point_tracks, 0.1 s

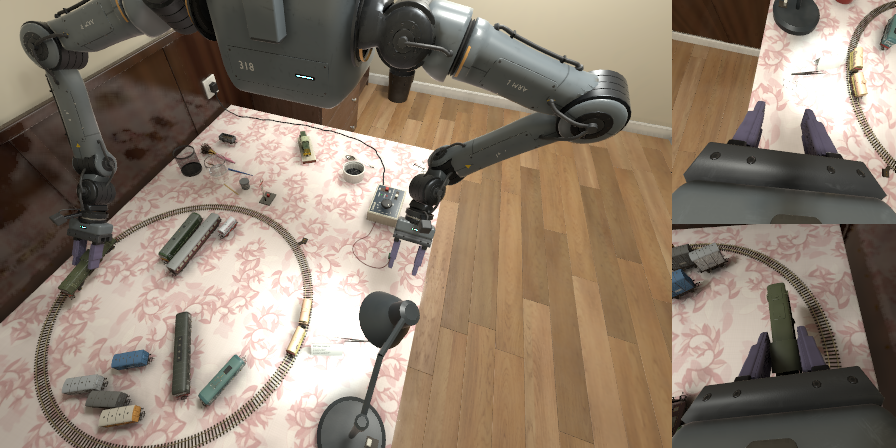R -723 111 882, -22 97 10, -97 -23 6, 38. L 177 111 801, -23 94 23, -94 -28 20, 52. Base. Camera 871, 1 -61 -79
0: (91.1, 221.2, 0.870)
1: (94.2, 263.9, 0.880)
2: (75.9, 259.2, 0.883)
10: (415.6, 222.0, 0.773)
11: (388.9, 261.0, 0.808)
12: (415.7, 269.4, 0.794)
base: (0.000, 0.000, 0.000)

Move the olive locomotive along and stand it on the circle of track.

0: (85.6, 219.8, 0.878)
1: (83.2, 260.7, 0.888)
2: (76.9, 259.0, 0.890)
10: (415.6, 222.1, 0.773)
11: (388.9, 261.1, 0.808)
12: (415.7, 269.5, 0.794)
